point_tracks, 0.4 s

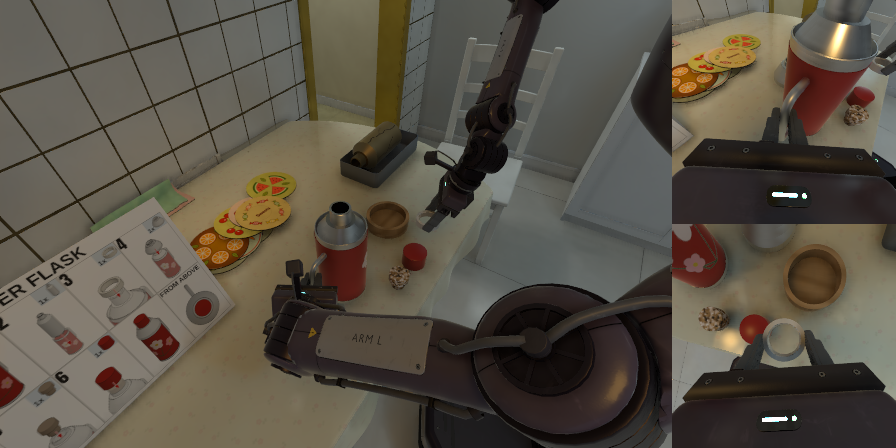R 231 -15 841, -34 60 73, 28 -67 68, 57. L -47 113 694, 7 -27 96, 100 1 -7, 11. Base. Camera 689, -4 -72 -70
0: (457.7, 183.7, 0.753)
1: (427.2, 227.6, 0.814)
2: (430.0, 206.9, 0.867)
10: (302.6, 308.6, 0.579)
11: (319.8, 278.5, 0.693)
12: (304.5, 278.1, 0.695)
base: (0.000, 0.000, 0.000)

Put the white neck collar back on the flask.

0: (445.5, 157.1, 0.680)
1: (414.5, 207.6, 0.740)
2: (415.2, 188.5, 0.788)
10: (302.6, 308.6, 0.579)
11: (317.0, 278.3, 0.693)
12: (307.3, 278.1, 0.695)
